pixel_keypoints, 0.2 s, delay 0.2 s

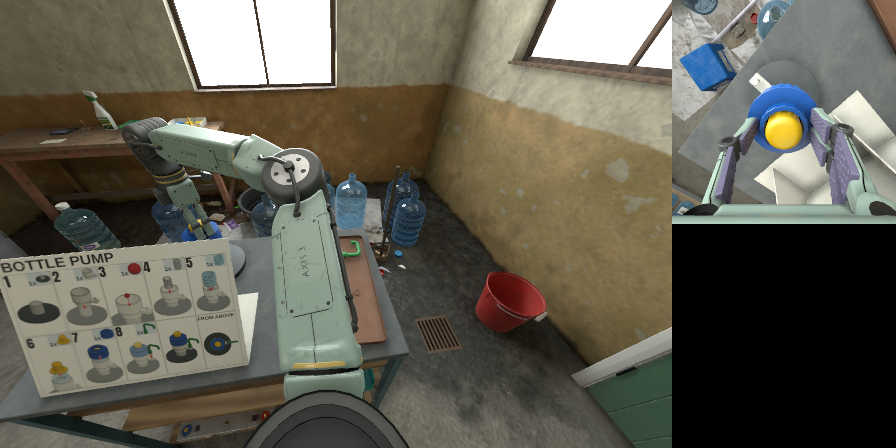R -387 7 627, 0 76 65, 78 40 -48, 66. Base. Camera 584, 0 -76 -65

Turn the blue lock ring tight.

R343447499345506452379498547 B500500500
